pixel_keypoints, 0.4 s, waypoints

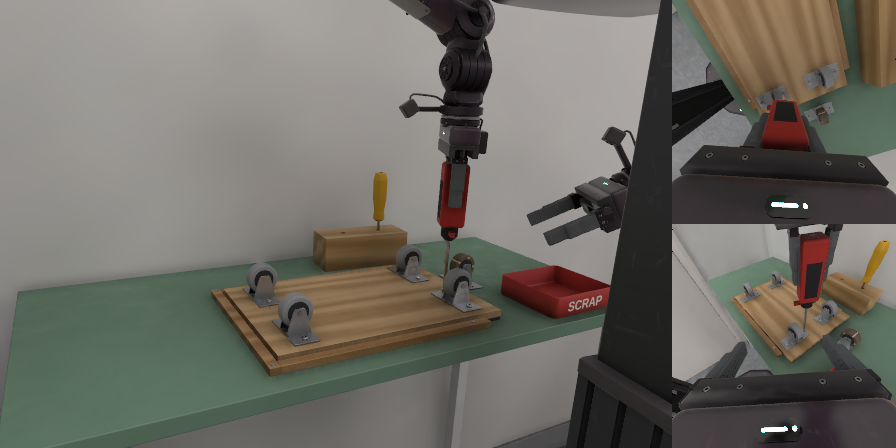R 328 4 845, -88 41 23, 13 -24 96, 110. L 197 -46 910, -5 97 25, 3 -25 97, 42. Base. Camera 371, 4 -97 -25

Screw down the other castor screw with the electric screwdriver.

R782456500716518500696488500 L622358501612460496617469506 B500500500
